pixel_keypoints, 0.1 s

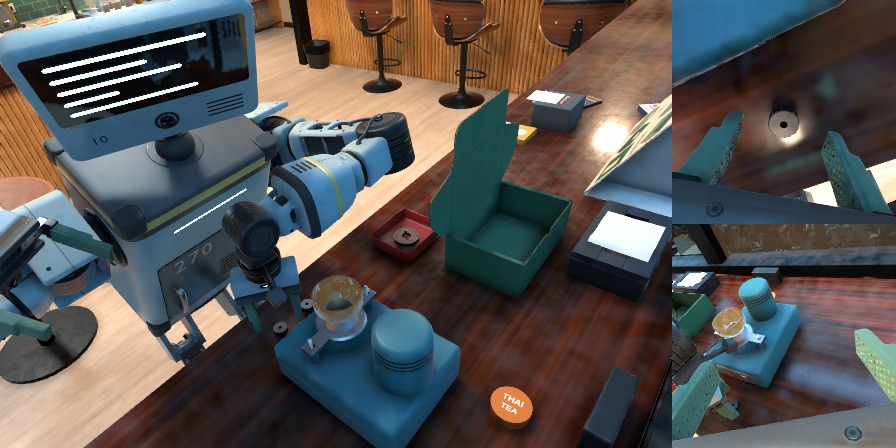R -306 73 513, 94 34 7, -18 66 -73, 110. L -108 173 808, 12 79 60, -97 21 -8, 65. Base. Camera 650, -12 -79 -60

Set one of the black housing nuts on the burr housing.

R141540500 L429578514426654513458642511 B500500500
